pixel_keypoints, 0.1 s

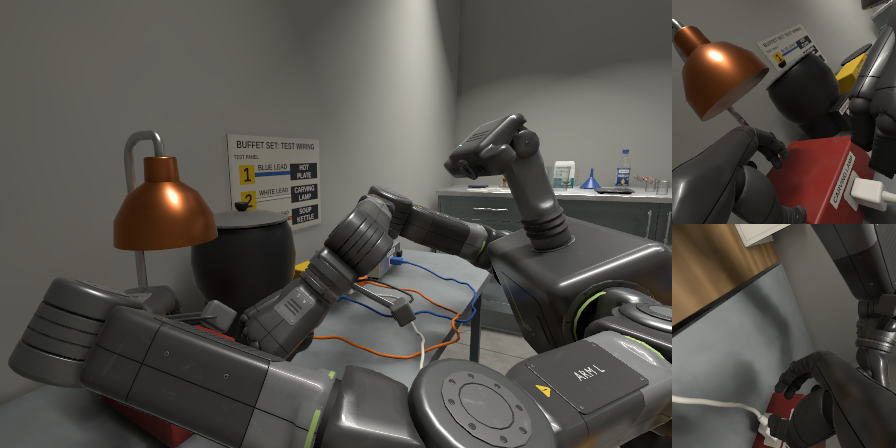R -98 206 482, -41 80 44, -56 16 -81, 25, tips 15 27 124, 23 67 125, 6 67 125, -10 40 66, -21 39 59. L -228 168 494, -10 77 63, 21 63 -74, 56, tips 15 -9 125, 24 -84 126, 6 -77 126, -10 -40 66, -21 -39 59. Base. Camera 379, -2 -98 -17

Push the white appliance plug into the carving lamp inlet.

R458638500438718504410746496t500498501i501501500m500501501r500500501l500500500 L312596508328718513335651501t500496500i500504500m500505500r500499500l500500499 B500500500
